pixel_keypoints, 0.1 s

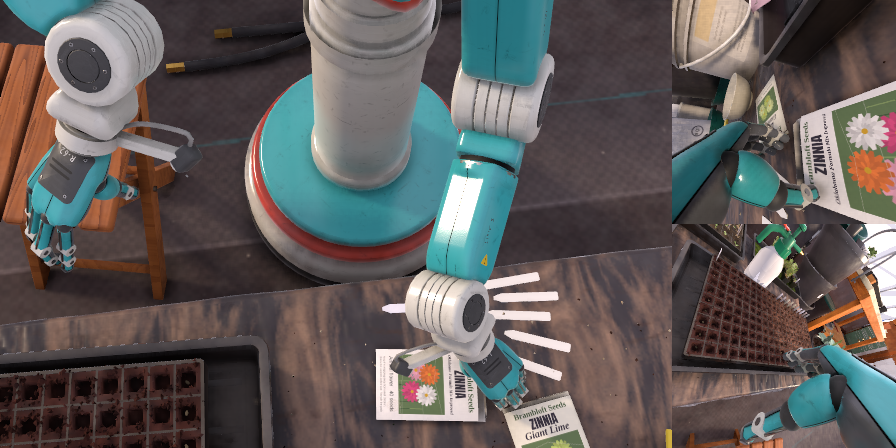R -193 2 573, -1 37 93, -62 73 -30, 63, tips 10 -8 81, 14 69 82, 3 70 83, -8 70 80, -19 69 68. L 162 170 782, 9 22 97, -66 -72 23, 46, tips 10 -3 82, 14 -59 83, 3 -59 83, -8 -59 80, -19 -60 72. Camera 806, 1 -37 -93

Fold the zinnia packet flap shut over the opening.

R206401500298447500225559500 L657728507622693506666766505t500501500i500500500m500500500r500500500l500500500
